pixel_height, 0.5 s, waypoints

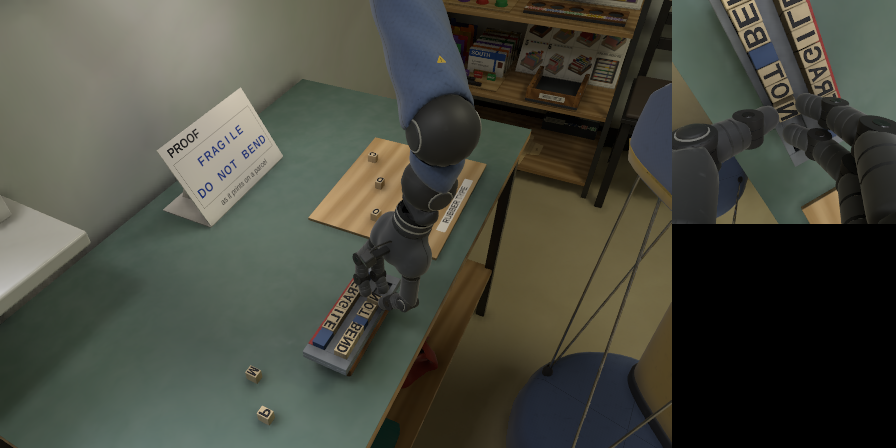R 46 712 622, -24 97 10, -54 -22 81, 9, tips 0 -16 176, 15 20 178, -15 10 175. Camera 797, -3 66 75, 100 4 0

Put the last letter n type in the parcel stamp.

R378294083495500492491t500508497i500485494m500501500
